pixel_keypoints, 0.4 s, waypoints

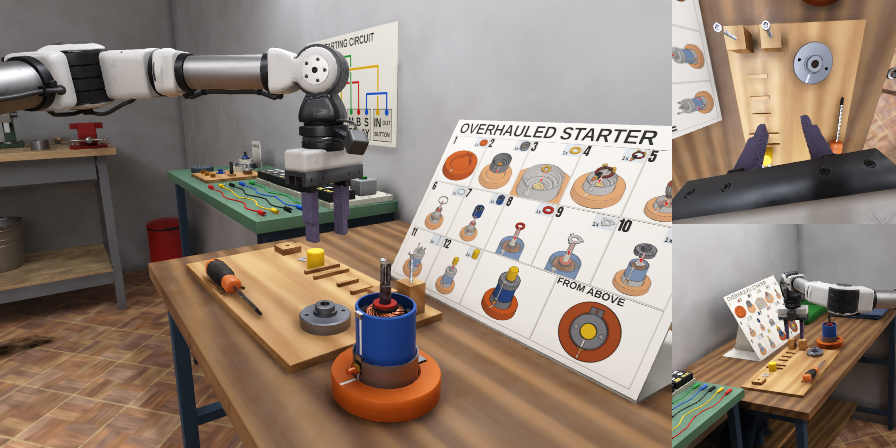R -13 9 688, 3 97 24, -72 19 -67, 46. Camera 298, -2 -97 -25

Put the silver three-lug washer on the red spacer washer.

R466411712486506689452514721
